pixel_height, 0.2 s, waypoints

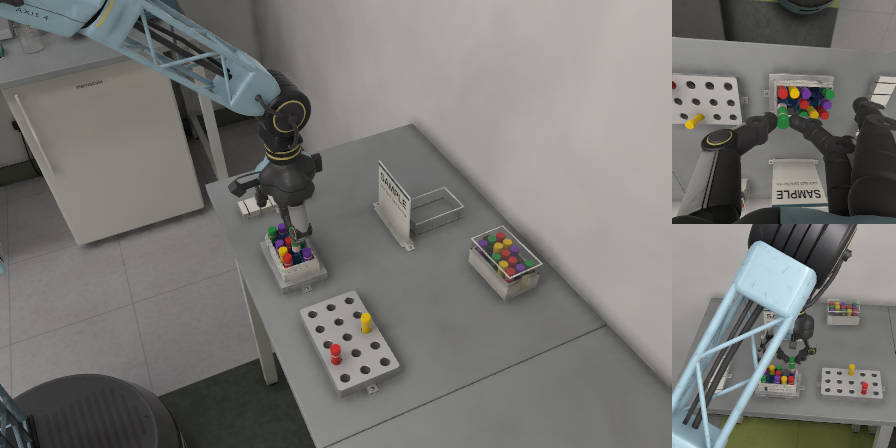R -121 764 812, -2 100 5, -40 -5 92, 13, tips 0 -20 175, 30 98 175, 0 16 178, -30 98 175. Base. Camera 910, -4 68 73, 100 5 0

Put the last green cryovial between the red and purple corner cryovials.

R292228141497500499487t500507498i500501499m500489496r500500500
